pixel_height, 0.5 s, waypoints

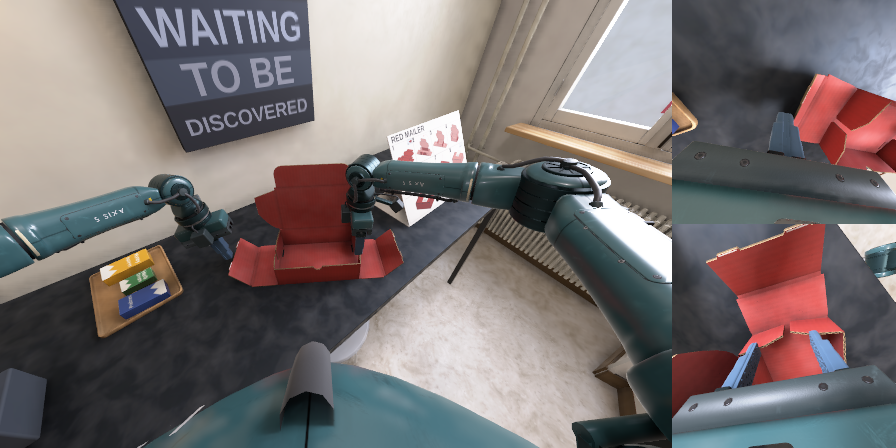R 57 443 429, -1 100 2, 5 2 -100, 69. L -290 457 390, 22 98 2, 95 -22 24, 0. Base. Camera 518, 0 67 74, 100 0 0

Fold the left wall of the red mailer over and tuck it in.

R356243055498500499502 L241262018501500483500 B500500500
